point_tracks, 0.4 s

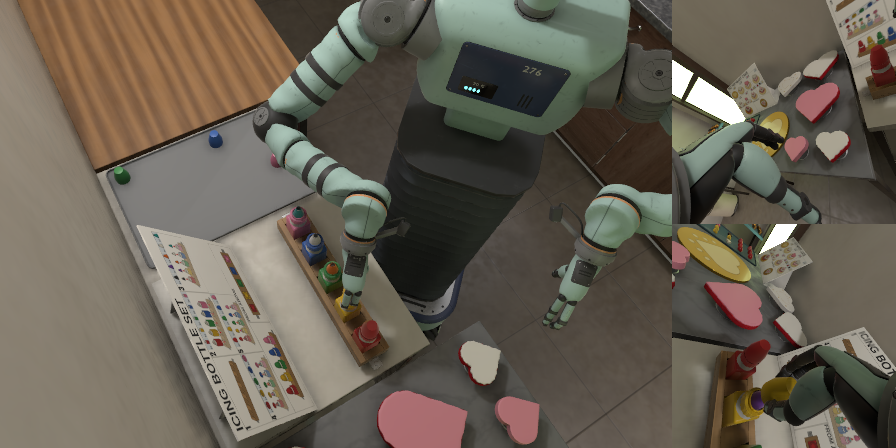R 34 131 1025, -6 44 90, -22 87 -44, 26, tips 13 20 104, 18 58 105, 3 58 105. L 400 136 958, -7 44 90, 31 -85 43, 81, tips 13 10 103, 18 -89 104, 3 -90 105. Base. Camera 1137, 7 -44 -90
0: (358.2, 267.8, 0.917)
1: (354.3, 279.0, 1.035)
2: (349.6, 300.4, 1.015)
3: (0.013, 0.020, 0.104)
4: (0.018, 0.058, 0.105)
5: (0.003, 0.058, 0.105)
10: (584.1, 274.2, 0.850)
11: (555.2, 272.5, 0.980)
12: (548.3, 322.1, 0.936)
13: (0.013, 0.010, 0.103)
14: (0.018, -0.089, 0.104)
15: (0.003, -0.090, 0.105)
base: (0.000, 0.000, 0.000)

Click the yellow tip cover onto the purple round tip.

0: (357.3, 271.1, 0.931)
1: (352.9, 285.0, 1.046)
2: (349.7, 299.5, 1.032)
3: (0.016, 0.048, 0.094)
4: (0.017, 0.038, 0.098)
5: (0.003, 0.048, 0.102)
10: (584.0, 274.0, 0.850)
11: (555.2, 272.4, 0.980)
12: (548.3, 321.9, 0.936)
